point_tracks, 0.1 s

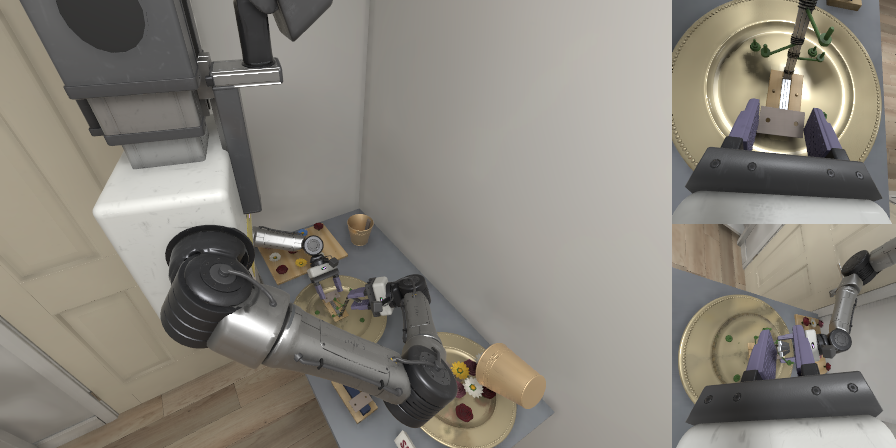R 54 216 928, -90 20 39, -28 -95 -16, 24. L -18 239 1134, 37 93 -9, -88 31 -36, 57. Base. Camera 975, 0 -75 -66
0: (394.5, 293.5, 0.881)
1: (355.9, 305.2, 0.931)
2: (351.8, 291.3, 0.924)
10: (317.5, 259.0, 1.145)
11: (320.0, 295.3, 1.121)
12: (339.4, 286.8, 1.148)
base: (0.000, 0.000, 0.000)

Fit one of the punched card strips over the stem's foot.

0: (394.6, 293.3, 0.881)
1: (356.3, 306.1, 0.931)
2: (351.6, 290.2, 0.923)
10: (320.7, 266.1, 1.129)
11: (324.8, 302.5, 1.106)
12: (341.6, 294.9, 1.130)
